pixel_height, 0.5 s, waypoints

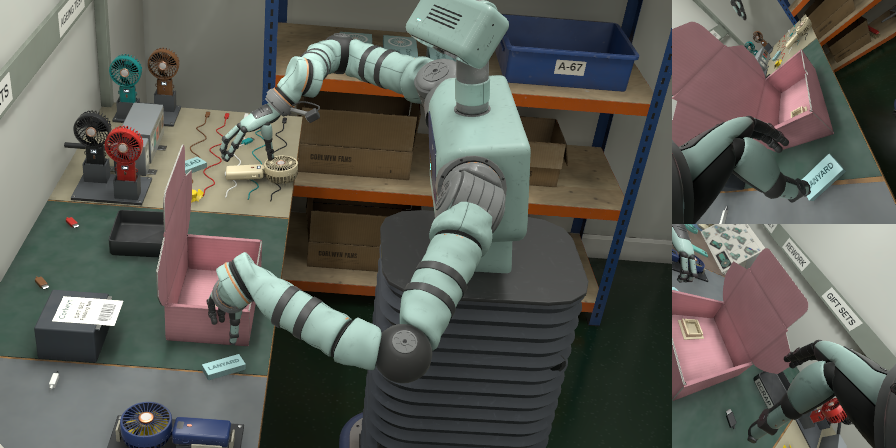R -117 919 1704, -13 99 -5, -91 -14 -39, 81, tips 13 -10 103, 18 89 104, 3 90 105. L -124 1063 1310, 0 100 0, 48 0 -88, 52, tips 13 -7 105, 18 -71 105, 3 -71 105. Base. Camera 1162, 4 53 85, 100 -7 0

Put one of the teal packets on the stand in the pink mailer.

R248155243t500500500i500500500m500500500 L224363014500500500499t500500500i500500500m500500500 B500500500
